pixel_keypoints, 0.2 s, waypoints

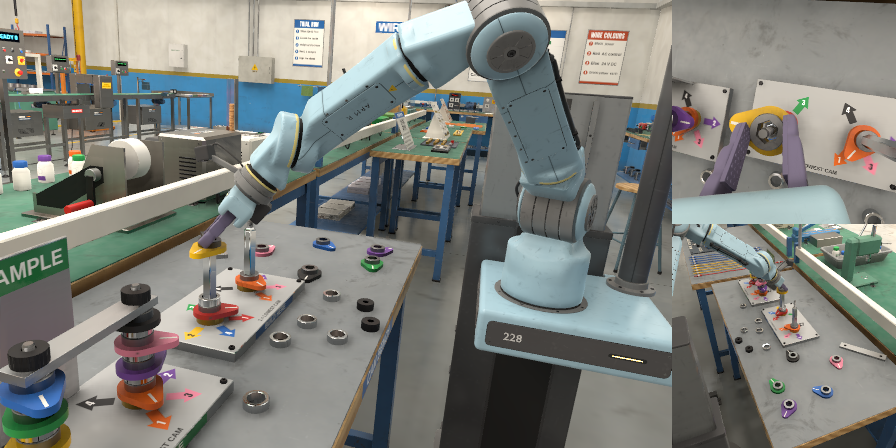R -196 12 802, -69 71 15, -7 -27 96, 35. Camera 404, 6 -96 -27

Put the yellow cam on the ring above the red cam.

R426436502374523508378511496
